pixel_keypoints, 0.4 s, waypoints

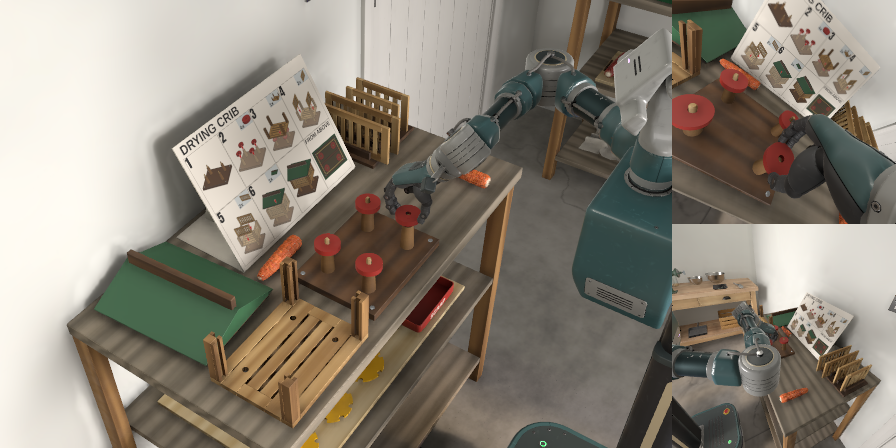R 148 -24 1689, 1 74 67, -82 -37 43, 45, tips 16 16 124, 24 77 125, 6 76 125, -10 43 56, -22 42 51. Base. Camera 2063, -2 -73 -68

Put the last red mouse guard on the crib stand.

R573418505580494507560479503t501513498i499493499m500495499r500499500l501500500 B500500500
